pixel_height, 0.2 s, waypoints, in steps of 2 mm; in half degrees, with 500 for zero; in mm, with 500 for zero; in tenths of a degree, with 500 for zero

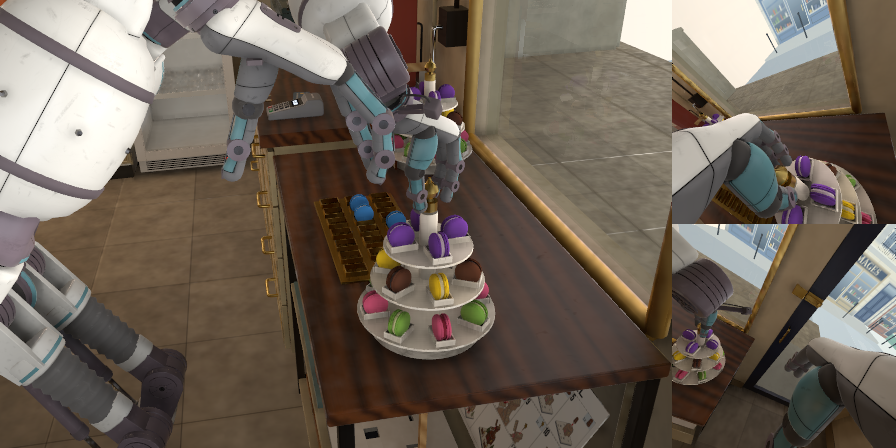R -42 261 618, -1 100 0, 100 1 3, 119, tips 21 -14 152, 30 130 154, 6 130 155. L 130 452 927, 1 100 -1, -65 0 -76, 32, tips 22 -31 153, 34 -84 155, 9 -84 154. Base. Camera 1563, -2 47 88, 100 4 0

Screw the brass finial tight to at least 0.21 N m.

R303162651500500500500t500500500i500500500m500500500 L429195555501444501499t500500500i500500500m500500500 B500500500
